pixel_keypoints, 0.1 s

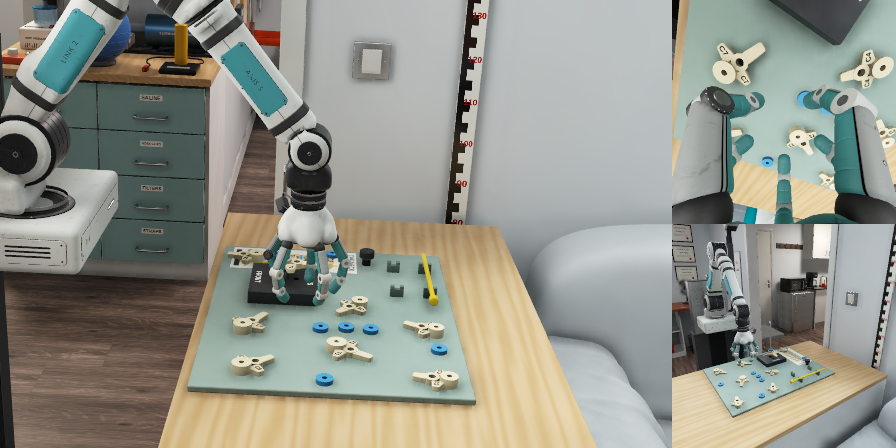R -54 108 1689, -5 93 36, 90 19 -39, 81, tips 0 -48 147, 46 -15 147, 28 39 147, -28 39 146, -46 -15 146. Base. Camera 802, 6 -94 -35

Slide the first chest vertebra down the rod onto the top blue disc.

R497518483467604485521627481t500500500i500501500m500501500r500500500l500501500
